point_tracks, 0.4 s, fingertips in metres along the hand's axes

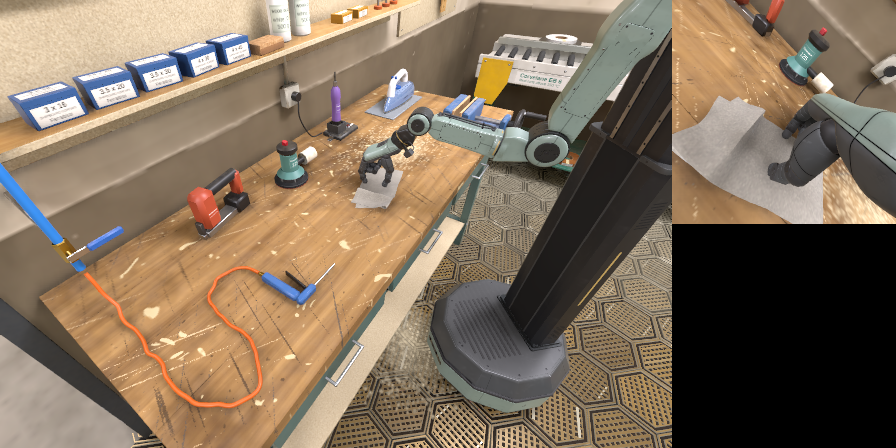R 137 -153 1164, 2 74 67, -94 -21 26, 32, tips 20 21 148, 20 91 150, 8 52 90, -13 48 80. Camera 1593, -3 -74 -67
0: (375.8, 149.7, 1.083)
1: (380.9, 181.1, 1.157)
2: (366.6, 178.6, 1.171)
3 thumb: (0.020, 0.021, 0.148)
4 index: (0.020, 0.091, 0.150)
5 middle: (0.008, 0.052, 0.090)
6 ring: (-0.013, 0.048, 0.080)

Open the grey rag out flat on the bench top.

0: (377.5, 150.8, 1.083)
1: (380.9, 181.9, 1.159)
2: (370.2, 180.0, 1.169)
3 thumb: (0.020, 0.031, 0.147)
4 index: (0.021, 0.082, 0.149)
5 middle: (0.008, 0.051, 0.086)
6 ring: (-0.013, 0.048, 0.076)
